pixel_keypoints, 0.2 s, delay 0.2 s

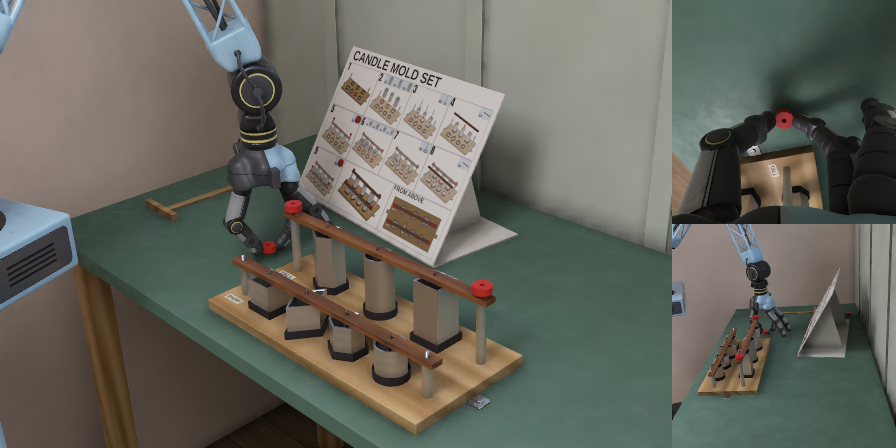R -115 28 1564, 5 90 43, 90 -23 37, 19, tips 0 -22 175, 30 106 171, 0 20 178, -30 104 172. Base. Camera 719, -5 -90 -43

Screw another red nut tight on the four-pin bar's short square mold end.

R417369459416473463430470457t500513495i500492505m500479492r500491504 B500500500
